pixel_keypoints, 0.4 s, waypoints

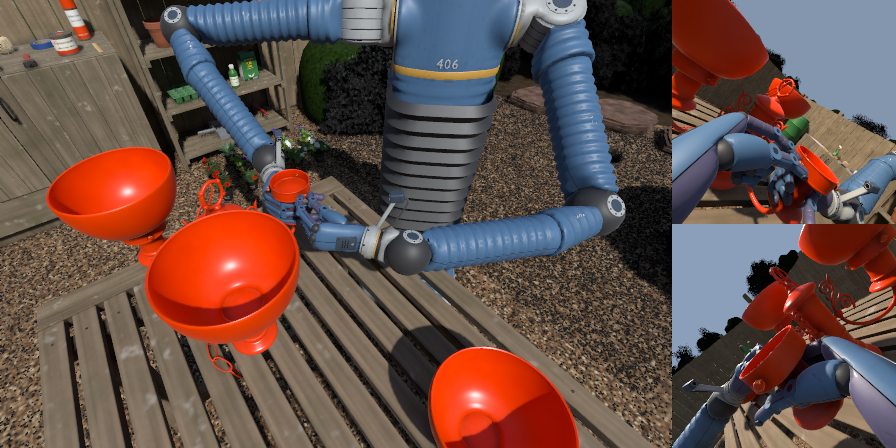R -63 -43 751, 83 38 -41, -56 58 -58, 27, tips 15 4 145, 22 51 142, 6 43 138, -11 56 139. L -64 -46 703, -57 -56 60, 82 -30 49, 0, tips 22 -27 144, 24 -49 143, 5 -31 67, -8 -29 61. Camera 651, -3 -71 -70

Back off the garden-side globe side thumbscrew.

R432444501475464495467477507t502511501i498489496m500500500r499497499 L504517515474460499468470511t502493499i498508497m500500501
